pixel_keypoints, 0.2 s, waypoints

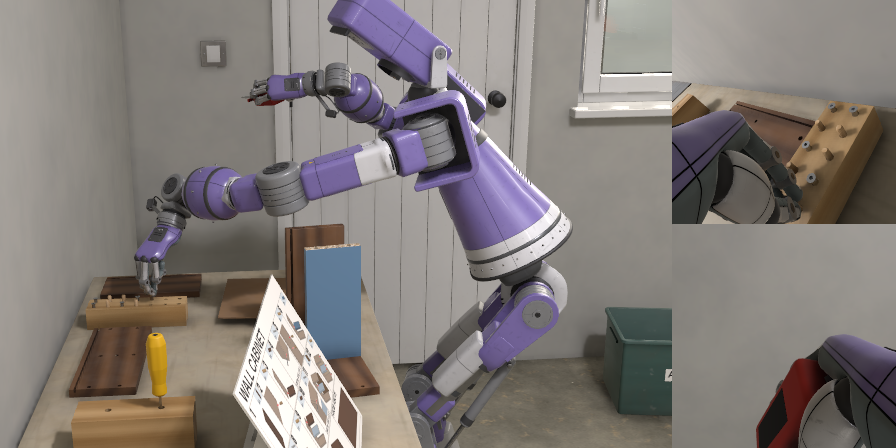R -187 -331 2442, -54 10 84, -84 0 -54, 33, tips 1 21 122, 24 66 125, 7 74 126, -14 66 121. L -401 141 2002, -1 97 26, 42 -23 88, 0, tips 15 -40 125, 24 -52 125, 6 -54 125, -10 -41 61. Base. Camera 791, -1 -96 -29

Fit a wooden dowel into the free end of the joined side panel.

R451298500436313498423312502t514550477i496473488m498480493r503492498 L314511498319588498313592498t500495498i499503499m500503499r500500500 B500500500
